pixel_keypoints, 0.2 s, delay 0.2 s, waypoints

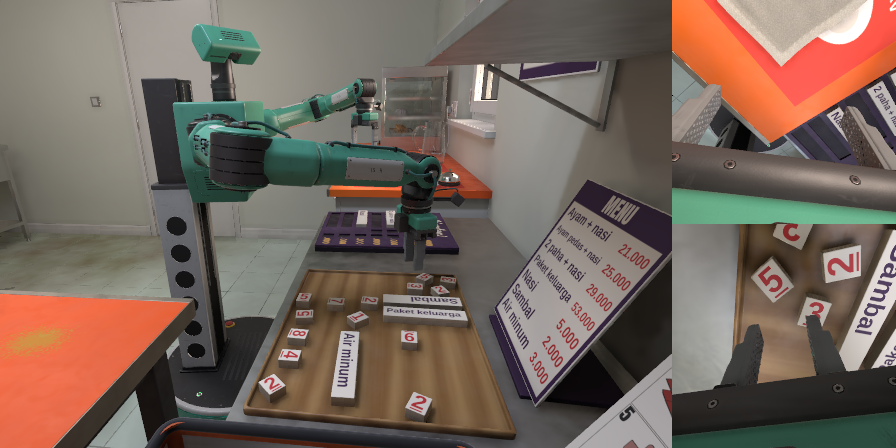R 178 84 853, 2 95 32, 24 31 -92, 40. L 111 -313 1466, 1 95 31, 58 25 -78, 110. Base. Camera 424, -2 -95 -32

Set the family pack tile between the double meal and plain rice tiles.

R584491430576561435585580429 L527333500 B500500500
